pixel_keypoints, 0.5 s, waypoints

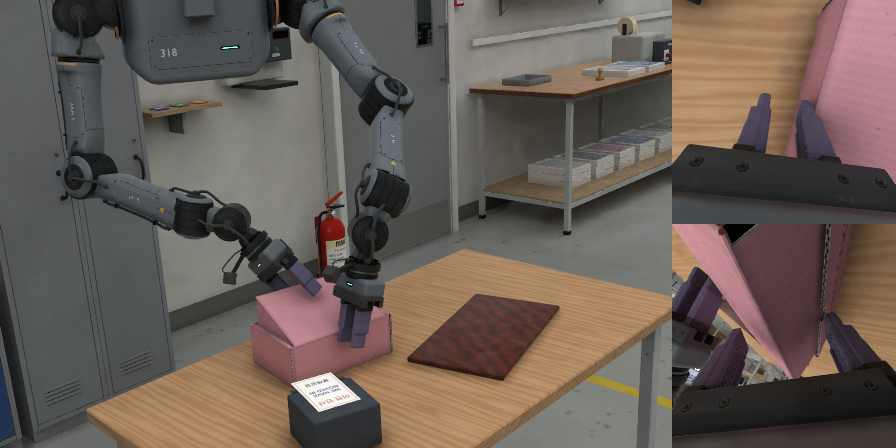R -66 144 1638, 70 71 8, -44 34 83, 85. L 30 219 1529, -14 98 13, -60 -19 77, 30. Base. Camera 1502, -6 -96 -28

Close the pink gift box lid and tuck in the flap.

R425560513476610513455630512 L524577500505662501523675498
